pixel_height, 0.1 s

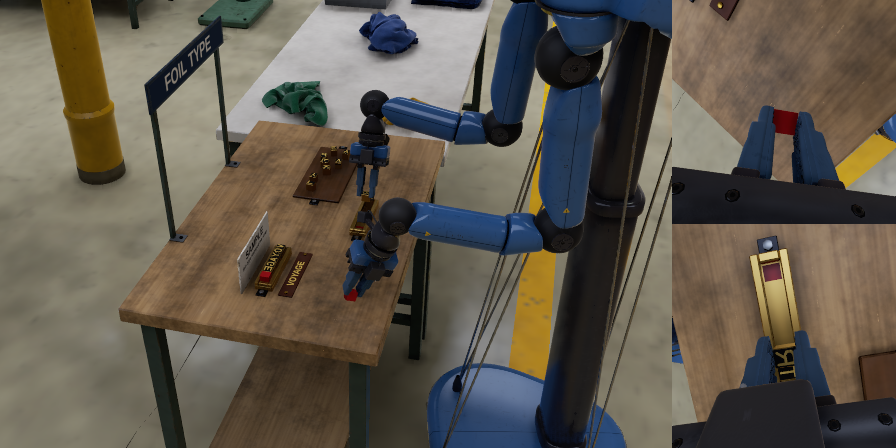R 60 1101 1741, -11 92 -38, -97 -1 26, 21. L 22 1091 1338, -39 91 13, 91 36 20, 21. Base. Camera 1171, -1 57 82, 100 2 0

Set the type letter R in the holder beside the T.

R366195060500500500491 L353287080500500500479 B500500500
